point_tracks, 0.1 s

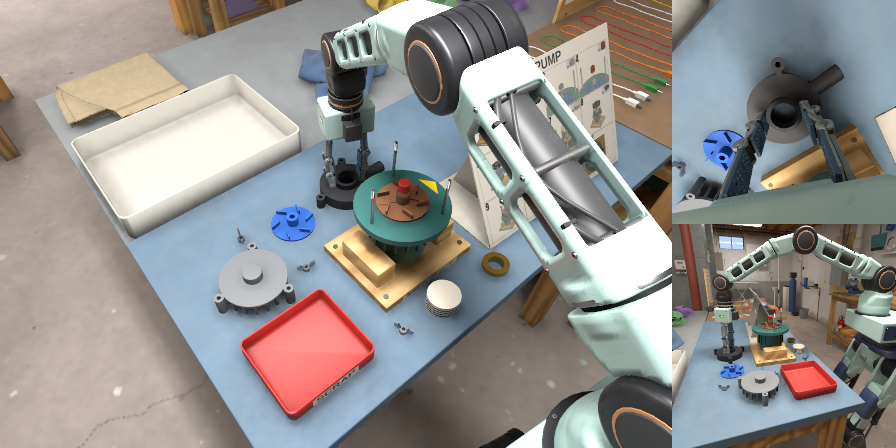R 22 -106 974, 2 64 77, 96 -24 17, 50. Base. Camera 724, -3 -65 -76
0: (344.9, 127.4, 0.882)
1: (329.4, 176.5, 0.968)
2: (361.1, 169.2, 0.980)
base: (0.000, 0.000, 0.000)

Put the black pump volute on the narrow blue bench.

0: (345.0, 127.9, 0.882)
1: (326.2, 177.6, 0.968)
2: (364.3, 168.9, 0.982)
